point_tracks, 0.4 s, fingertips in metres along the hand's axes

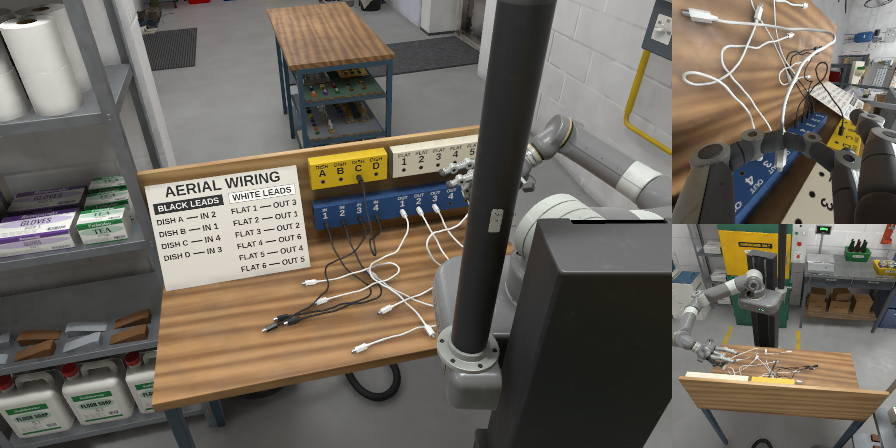R 352 -67 1342, -77 56 29, -62 -59 -52, 0, tips 0 -13 159, 30 94 176, 0 7 161, -30 95 176. Base. Camera 944, -4 -80 -59
0: (506.4, 171.1, 1.307)
1: (468.9, 200.2, 1.347)
2: (465.3, 195.6, 1.336)
3 thumb: (0.000, -0.013, 0.159)
4 index: (0.030, 0.094, 0.176)
5 middle: (0.000, 0.007, 0.161)
6 ring: (-0.030, 0.095, 0.176)
base: (0.000, 0.000, 0.000)

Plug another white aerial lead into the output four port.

0: (497.6, 190.5, 1.385)
1: (462.3, 217.0, 1.427)
2: (458.7, 212.8, 1.417)
3 thumb: (0.000, 0.002, 0.149)
5 middle: (0.000, -0.015, 0.146)
